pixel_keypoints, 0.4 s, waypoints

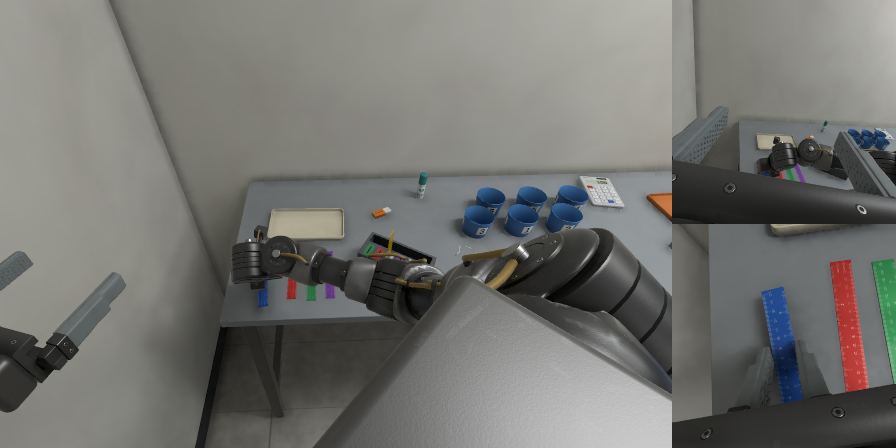R -191 133 917, -8 27 96, 99 -11 11, 24. L -289 55 374, 24 -63 74, 97 17 -17, 110. Camera 779, 0 -71 -70

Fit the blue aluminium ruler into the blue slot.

R438582473429597468442589476 L123739501281594501178558501
